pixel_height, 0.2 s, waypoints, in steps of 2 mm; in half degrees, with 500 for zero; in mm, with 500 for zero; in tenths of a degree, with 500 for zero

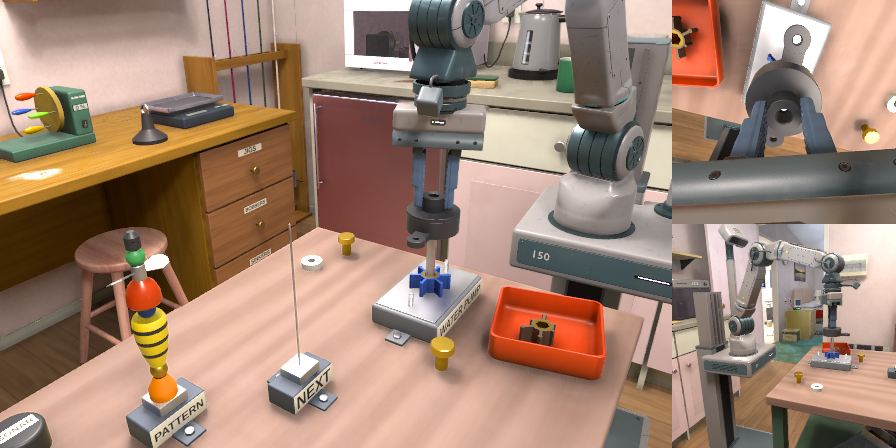R 123 264 662, -2 100 0, -97 -2 23, 29. Base. Camera 1395, -1 41 91, 100 3 0

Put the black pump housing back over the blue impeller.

R432217551499509500471 B500500500
